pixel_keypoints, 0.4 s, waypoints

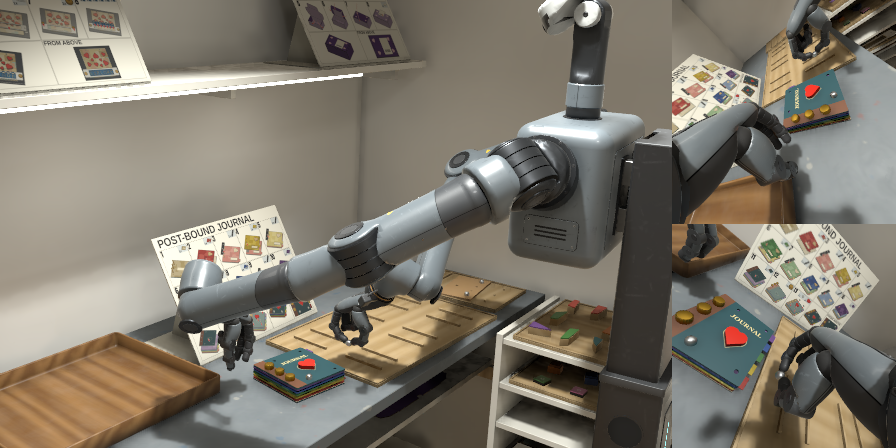R 30 260 1789, -5 95 29, -69 -25 68, 2, tips 17 32 107, 25 55 109, 6 44 65, -13 41 58. L -201 272 1658, -2 96 27, -37 24 -90, 29, tips 17 -24 124, 26 -70 125, 6 -70 124, -13 -40 67. Base. Camera 806, 3 -96 -27

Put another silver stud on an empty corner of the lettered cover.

R502619478501699479495695477t501503499i500497498m500500500r500500501 L400616500394707498407691502t500500500i501499500m500500501r500500499 B500500500
